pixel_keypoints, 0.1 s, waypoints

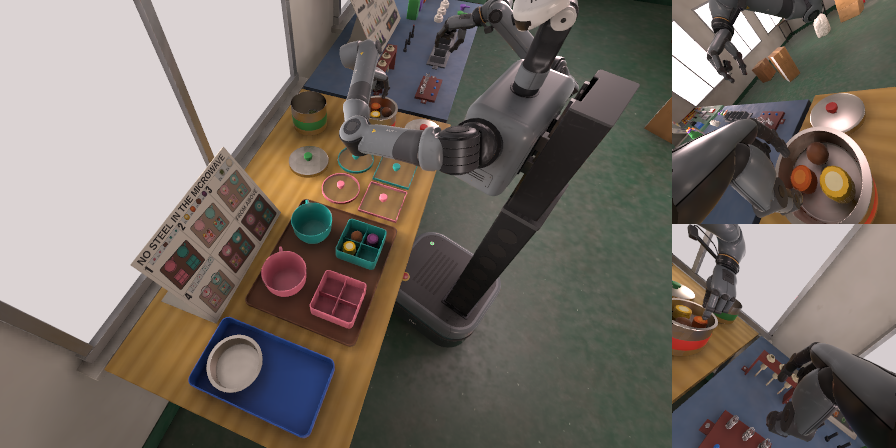R 424 -693 1411, -22 46 86, -91 -41 -1, 26, tips 17 17 123, 26 76 125, 6 43 74, -13 41 66. L 152 -488 1388, 0 56 83, -85 44 -29, 29, tips 17 -15 124, 26 -77 125, 6 -44 75, -13 -40 67. Base. Camera 1026, -1 -56 -83

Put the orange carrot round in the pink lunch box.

R623189500612236500603230500t500500500i500500500m500500500r500500500 L540278521532322520543315519t500500500i500500500m500499500r500501500 B500500500
